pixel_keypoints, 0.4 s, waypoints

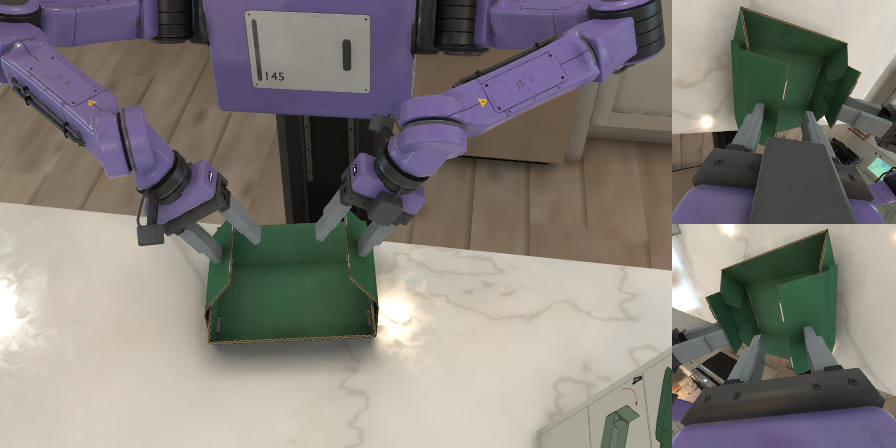R -138 23 1116, 54 58 61, -84 41 36, 55. L 11 16 1117, -50 63 60, -86 -33 -38, 55. Base. Camera 928, -2 -71 -71

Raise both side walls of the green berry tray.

R339445501420507501377541501 L555430501482503500530531500 B500500500
